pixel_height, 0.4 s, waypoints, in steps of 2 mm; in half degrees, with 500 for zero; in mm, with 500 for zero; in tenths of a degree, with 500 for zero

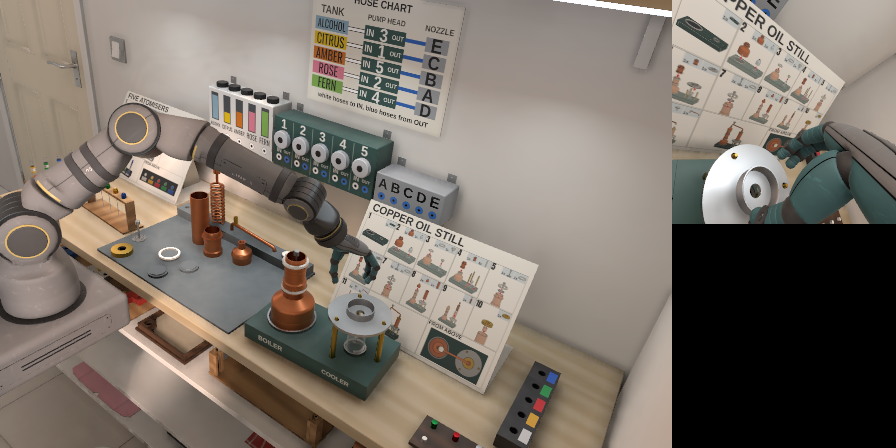R 84 604 853, 1 100 -1, 98 -1 21, 53, tips 13 8 105, 20 74 105, 5 74 105. Base. Camera 1590, 4 49 87, 100 -9 0

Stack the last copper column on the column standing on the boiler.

R287237504500454501505t500496500i500501500m500501500
